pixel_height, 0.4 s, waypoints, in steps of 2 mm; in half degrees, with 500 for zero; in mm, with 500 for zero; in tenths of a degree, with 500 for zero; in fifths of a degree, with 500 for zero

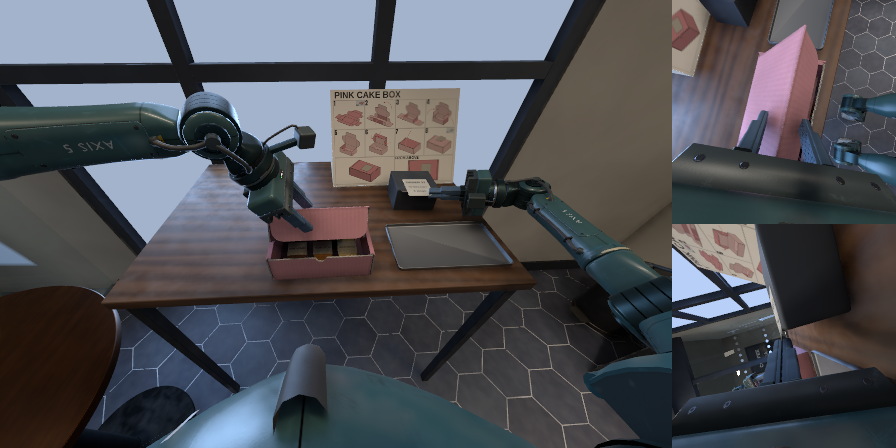R 263 341 505, -93 20 31, 19 98 -6, 0. L -58 272 330, 43 87 26, 8 25 -97, 44. Base. Head -6 42. Camera 1262, 0 67 74, 100 0 0

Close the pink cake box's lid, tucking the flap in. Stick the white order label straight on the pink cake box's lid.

R436190468499500499501 L306234478532502502497 B500500500 E500497
